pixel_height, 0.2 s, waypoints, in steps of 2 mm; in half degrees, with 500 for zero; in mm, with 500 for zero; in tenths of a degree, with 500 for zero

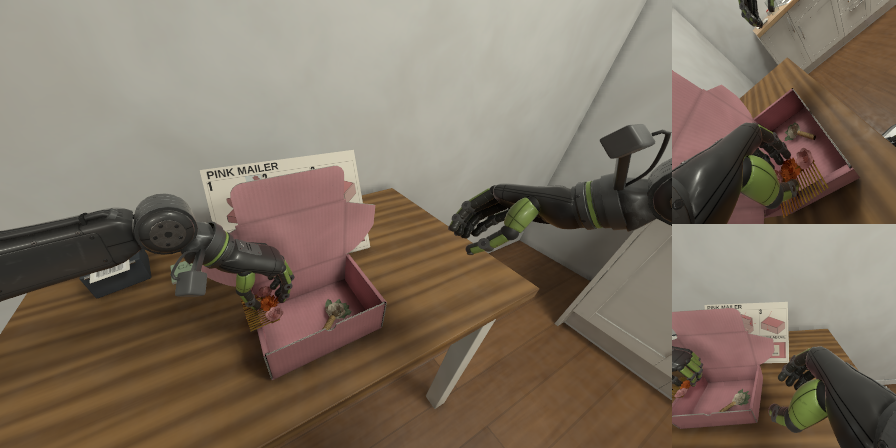R 209 247 316, -64 77 -2, -10 -6 99, 34, tips 15 22 125, 21 71 126, 4 72 125, -12 72 122, -27 74 109. L -126 384 301, -1 100 -1, -89 -1 -46, 30, tips 15 -23 124, 21 -68 126, 4 -67 126, -13 -62 121, -28 -63 109. Base. Camera 1332, 0 58 82, 100 0 0

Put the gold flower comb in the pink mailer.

R465235543500500500499t500500500i500500500m500500500r500500500l500500500 L291287474501500500485t500488497i500508498m500504499r500500500 B500500500
